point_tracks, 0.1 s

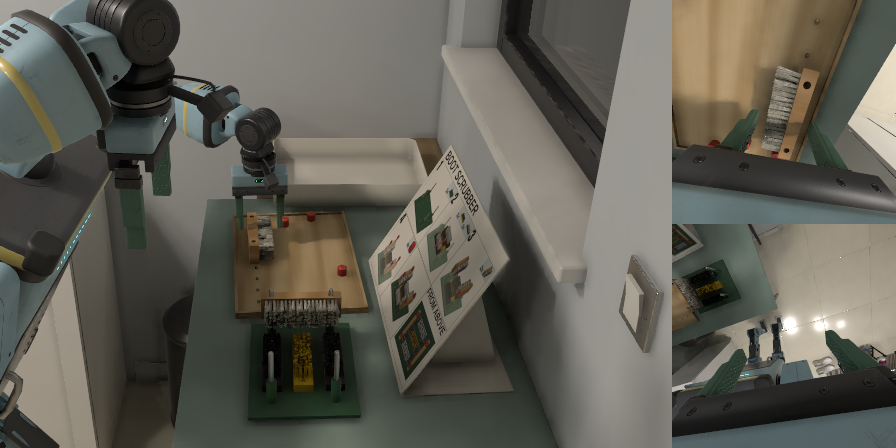R -204 -16 960, -3 87 49, -4 49 -87, 110. L -157 -5 1816, -2 87 49, -99 4 -12, 69. Base. Camera 960, 3 -87 -49
0: (139.7, 106.6, 0.901)
1: (161.7, 182.2, 1.017)
2: (134.6, 238.8, 0.904)
10: (258.2, 168.6, 1.757)
11: (237.8, 221.5, 1.810)
12: (280.7, 219.8, 1.821)
base: (0.000, 0.000, 0.000)

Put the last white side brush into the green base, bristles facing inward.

0: (139.7, 106.6, 0.901)
1: (161.8, 182.1, 1.017)
2: (134.7, 238.8, 0.904)
10: (258.4, 178.1, 1.765)
11: (238.2, 230.6, 1.818)
12: (280.8, 228.8, 1.829)
